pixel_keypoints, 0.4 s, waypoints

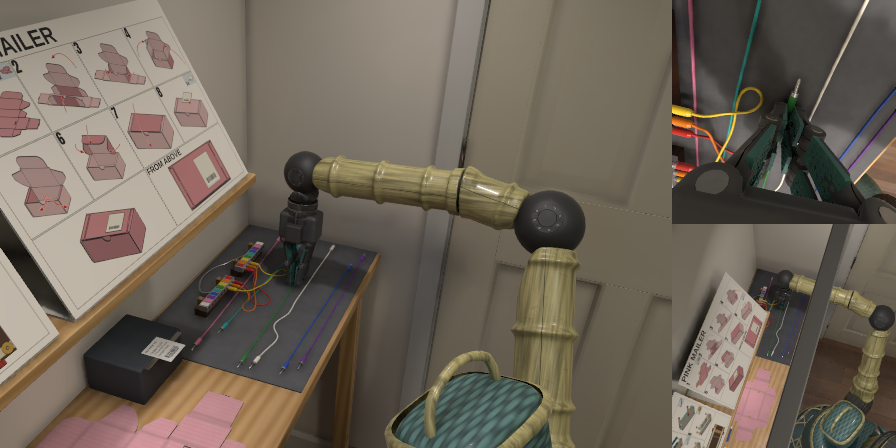R -84 108 1337, -10 92 38, 95 20 -24, 6. Base. Camera 763, 6 -87 -48

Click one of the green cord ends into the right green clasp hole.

R466487494456562493464565495 B500500500
